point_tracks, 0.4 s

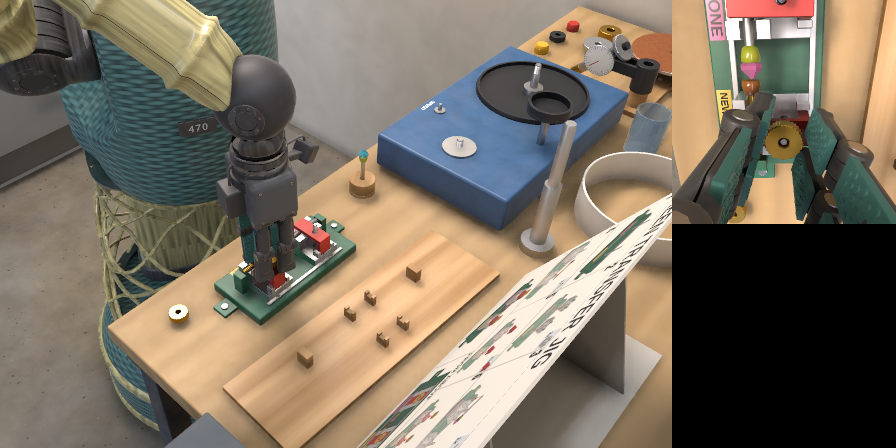R -85 38 872, 0 73 69, 50 60 -63, 25. Camera 697, 1 -73 -68
0: (260.5, 180.1, 0.789)
1: (259.6, 242.5, 0.886)
2: (275.3, 265.0, 0.858)

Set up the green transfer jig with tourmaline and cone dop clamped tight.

0: (260.3, 178.4, 0.787)
1: (257.1, 239.7, 0.886)
2: (277.6, 265.0, 0.854)
